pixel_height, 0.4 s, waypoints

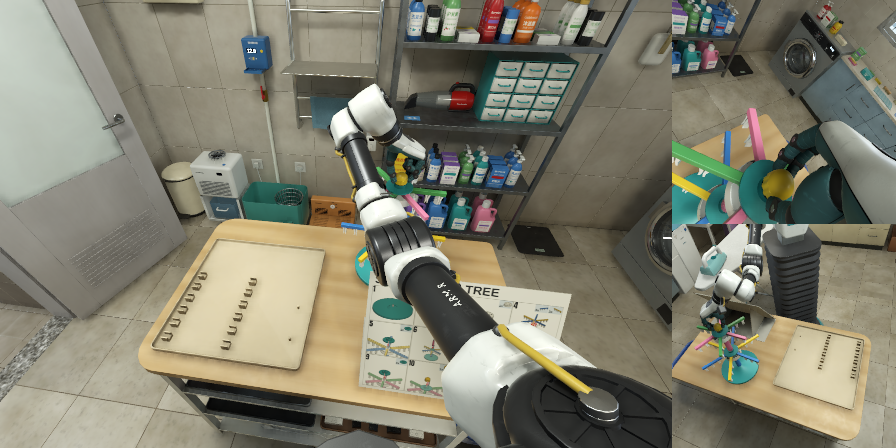R 169 424 650, 1 100 0, 96 0 29, 24, tips 14 27 124, 23 66 125, 6 66 125, -10 43 56, -22 42 51. Base. Head -30 42. Camera 790, 0 67 74, 100 0 0

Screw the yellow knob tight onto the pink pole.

R400176366500482500487t501501500i500500500m500500500r500500500l500500500 B500500500
